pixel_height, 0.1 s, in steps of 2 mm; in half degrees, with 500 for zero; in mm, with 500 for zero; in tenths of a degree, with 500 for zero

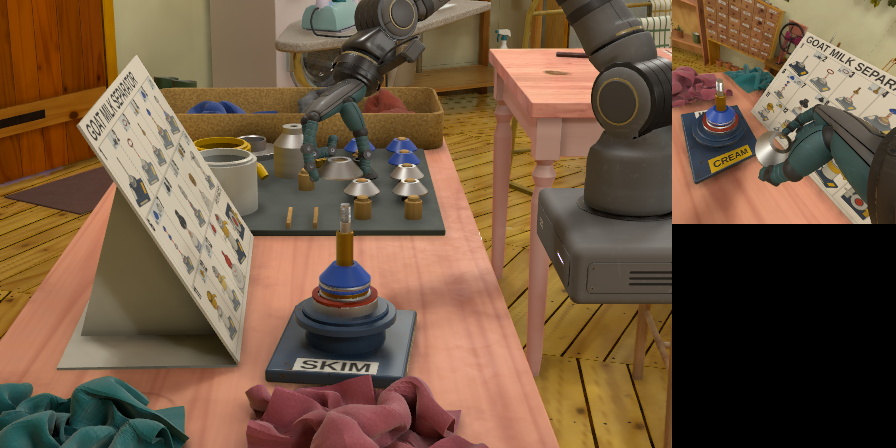R 1 354 1311, 16 91 -37, -92 0 -40, 36, tips 12 5 104, 12 71 105, 5 37 61. Base. Camera 1343, 0 31 95, 100 0 0

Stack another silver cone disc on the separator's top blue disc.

R337167505500501500498t500501500i500499500m500500500 B500500500
